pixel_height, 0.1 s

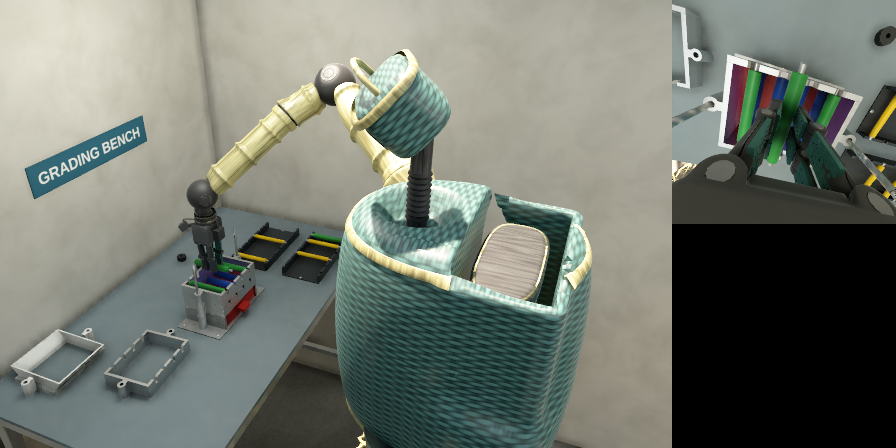R -382 920 1376, 0 100 0, 39 0 92, 17. Base. Camera 1084, 0 50 87, 100 1 0

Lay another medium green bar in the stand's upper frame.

R213267158499500500494 B500500500
